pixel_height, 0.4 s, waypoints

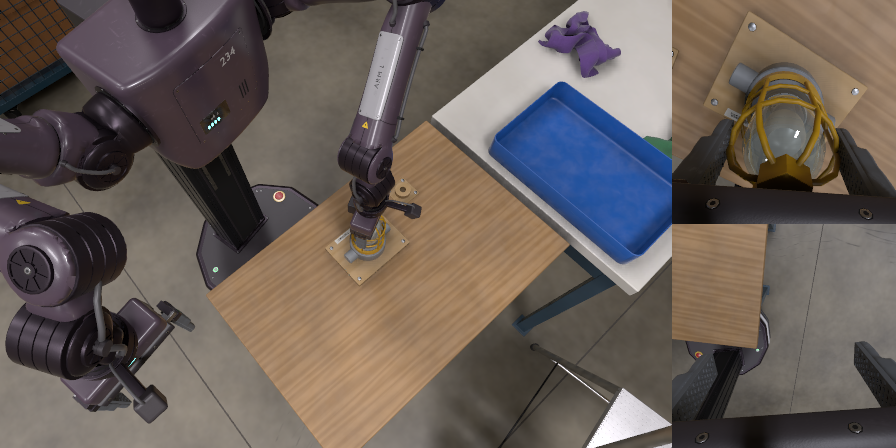R -264 625 71, 0 100 0, -60 0 -80, 110. L 39 969 400, 0 100 0, -39 0 -92, 78. Base. Camera 1095, -3 92 39, 100 4 0

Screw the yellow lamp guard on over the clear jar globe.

R153360470500500500500 L368226127500499500515 B500500500
